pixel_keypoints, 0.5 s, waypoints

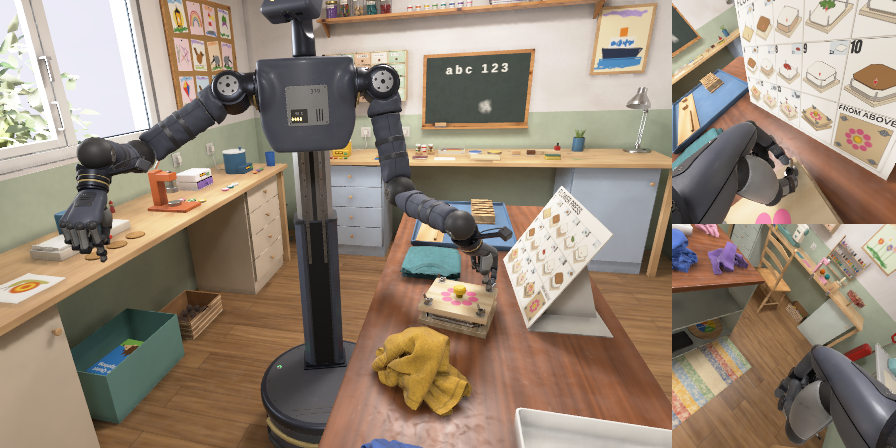R -487 66 877, 4 94 34, 6 34 -94, 0, tips 21 44 80, 17 48 125, 6 43 74, -10 40 66, -22 39 60. L 416 159 1135, 19 96 22, -63 29 -72, 7, tips 15 -31 125, 16 -62 125, 6 -43 74, -10 -40 66, -21 -39 60. Base. Camera 629, -5 -94 -34

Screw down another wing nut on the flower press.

R254463502270542501266548501t500500500i500500500m500500500r500499501l500500500 L655524501646587512659589490t500500500i499499500m500500500l500500500 B500500500
